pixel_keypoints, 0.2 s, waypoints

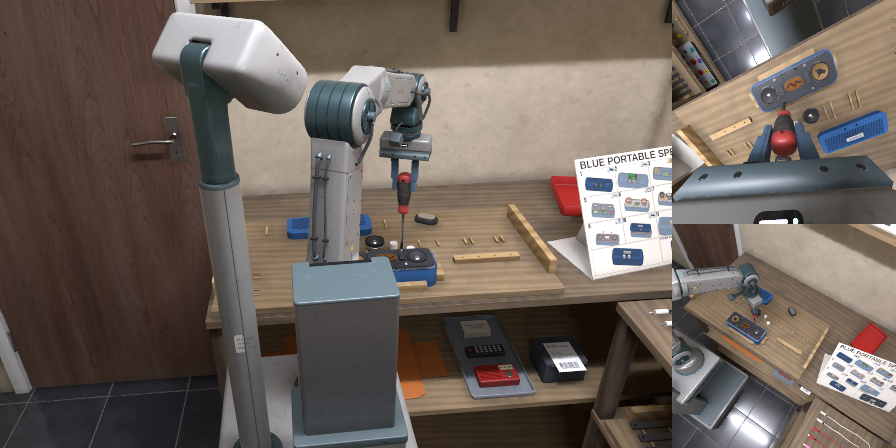R 159 -92 1292, 3 86 50, -96 -11 25, 31. Base. Camera 820, -2 -87 -49

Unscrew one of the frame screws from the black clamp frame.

R570369501572440507563442495 B500500500
